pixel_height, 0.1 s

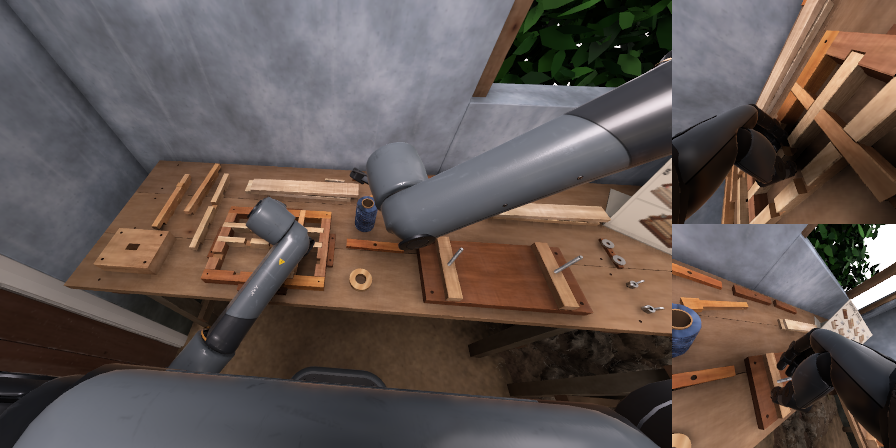R 179 420 288, 12 98 -16, 80 -1 59, 26, tips 17 26 123, 25 68 125, 6 68 125, -13 40 67. L -184 561 392, -40 92 3, -7 0 -100, 20, tips 16 -28 124, 25 -64 125, 6 -64 125, -13 -42 58. Base. Head 4 54. Camera 582, 0 81 59, 100 0 0

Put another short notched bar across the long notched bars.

R420229162t500500500i500500500m500500500r500500500 L269225031500500500507t500503500i501496500m500496500r500501505 B500500500 E500500
